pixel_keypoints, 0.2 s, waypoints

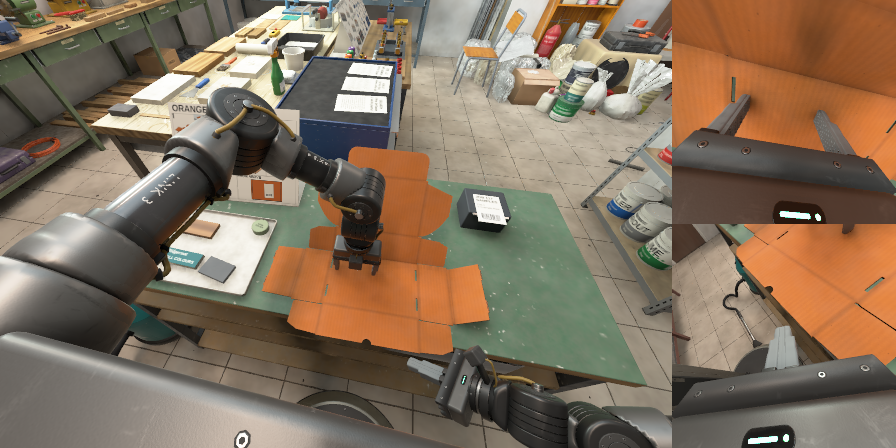R 168 302 549, -68 2 74, 60 -56 57, 0. L 54 121 706, 1 59 81, 99 13 -11, 90. Base. Head 12 50. Camera 633, 0 -64 -77

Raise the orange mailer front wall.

R636745505574715501579700508 L521534515539572512498562513 B500500500 E502499
